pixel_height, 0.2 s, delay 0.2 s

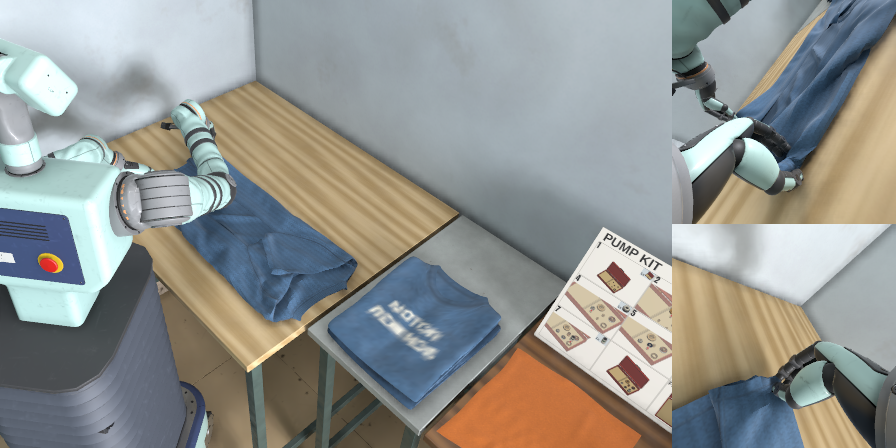R -337 1115 1477, 0 100 3, 28 -3 96, 0, tips 13 37 102, 17 47 104, 3 46 103. L -487 1160 1315, 10 99 5, -90 11 -43, 28, tips 14 -22 103, 18 -60 104, 3 -65 104. Base. Camera 1174, 3 69 72, 100 -5 0

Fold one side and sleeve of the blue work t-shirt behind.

R206145059t501511495i499490496m500499499 L147190012500500500506t499505501i500497501m500501501
